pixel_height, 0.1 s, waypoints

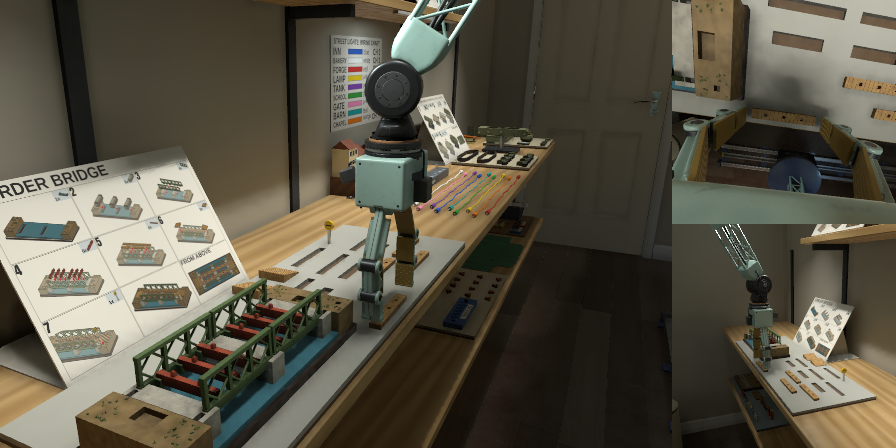R 89 382 856, 0 100 0, 43 0 90, 141. Camera 430, 0 29 96, 100 0 0

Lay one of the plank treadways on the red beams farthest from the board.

R388295045500500500503
